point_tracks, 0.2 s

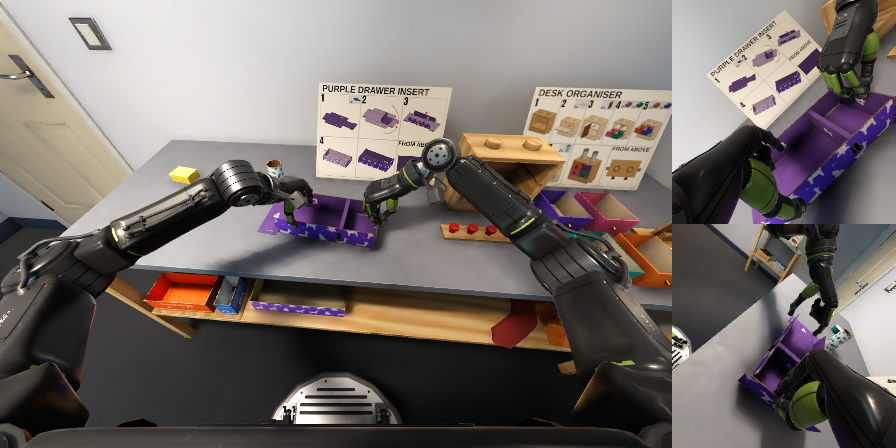R 105 -9 600, -3 67 74, -99 -11 6, 0, tips 15 35 123, 21 45 124, 3 45 123, -13 47 122, -28 49 109. L -90 -34 593, 11 58 81, -41 77 -49, 49, tips 16 -3 124, 15 -91 125, 6 -44 73, -10 -39 64, -21 -39 59. Base. Head 0 48. Camera 500, 0 -67 -74
0: (382.6, 183.4, 0.511)
1: (378.1, 219.9, 0.599)
2: (370.6, 219.1, 0.600)
3: (0.015, 0.035, 0.123)
4: (0.021, 0.045, 0.124)
5: (0.003, 0.045, 0.123)
6: (-0.013, 0.047, 0.122)
7: (-0.028, 0.049, 0.109)
10: (288.6, 176.6, 0.496)
11: (294.7, 220.2, 0.576)
12: (307.2, 200.9, 0.610)
13: (0.016, -0.003, 0.124)
14: (0.015, -0.091, 0.125)
15: (0.006, -0.044, 0.073)
16: (-0.010, -0.039, 0.064)
17: (-0.021, -0.039, 0.059)
base: (0.000, 0.000, 0.000)
head: (-0.001, 0.838)

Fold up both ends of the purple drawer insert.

0: (381.5, 187.6, 0.519)
1: (377.3, 223.3, 0.606)
2: (369.9, 222.5, 0.607)
3: (0.021, 0.074, 0.101)
4: (0.018, 0.023, 0.111)
5: (0.005, 0.038, 0.119)
6: (-0.013, 0.048, 0.121)
10: (270.1, 173.7, 0.496)
11: (281.5, 214.8, 0.584)
12: (296.5, 195.1, 0.610)
15: (0.006, -0.044, 0.074)
16: (-0.010, -0.039, 0.065)
17: (-0.021, -0.039, 0.060)
base: (0.000, 0.000, -0.001)
